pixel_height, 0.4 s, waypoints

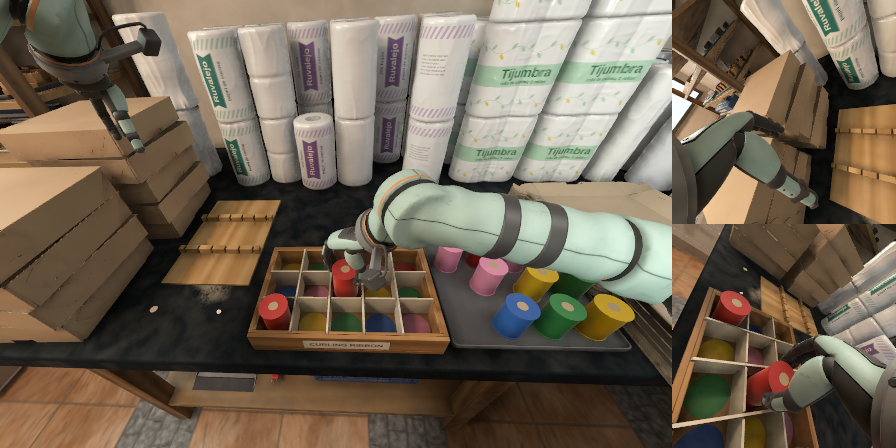R -3 357 281, 0 100 0, -76 0 65, 41, tips 13 13 105, 18 65 105, 4 67 105. L -344 147 401, 0 100 0, 72 0 -69, 81, tips 12 10 103, 18 -89 104, 3 -90 105. Base. Head 14 29. Camera 449, -3 65 76, 100 5 0

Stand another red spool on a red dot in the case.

R343279073500500500486t500501500i500499500m500499500 L128138303500500500500t500500500i500500500m500500500 B500500500
